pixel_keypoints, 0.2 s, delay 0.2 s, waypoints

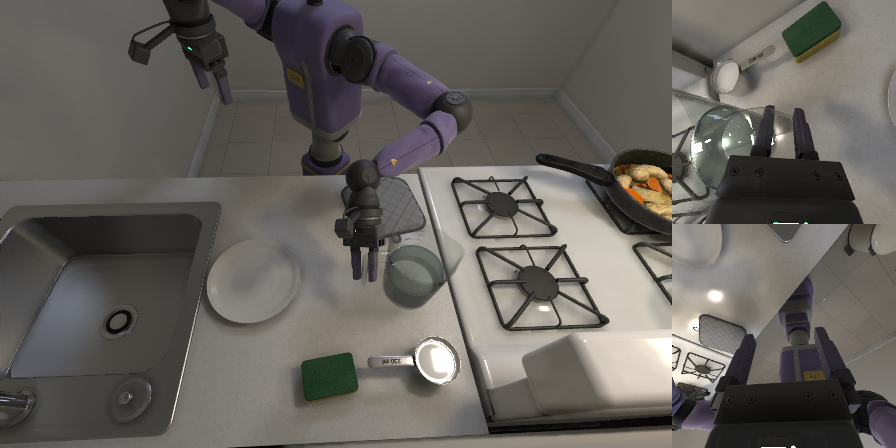R -235 -261 586, -2 58 81, -74 -56 38, 68. L 53 93 563, 2 100 9, -85 -2 52, 21. Camera 623, 2 -58 -81

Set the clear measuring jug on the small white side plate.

R356194500392312500366285500 L512465512500557512515563513
